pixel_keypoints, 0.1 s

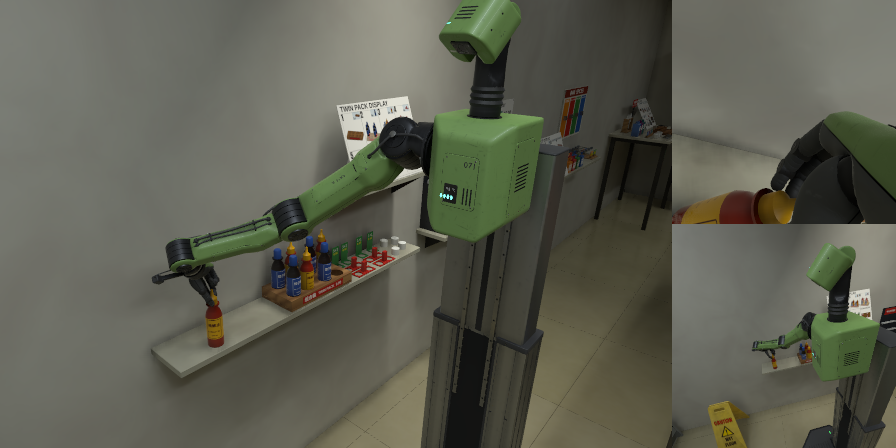R -351 206 1377, 32 84 44, -22 -38 90, 30, tips 15 23 124, 23 68 126, 7 69 125, -10 41 66. Base. Camera 844, 2 -93 -36

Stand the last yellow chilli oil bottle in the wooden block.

R356558501375615503375603498t500503500i500494500m500495500r500500499 B500500500
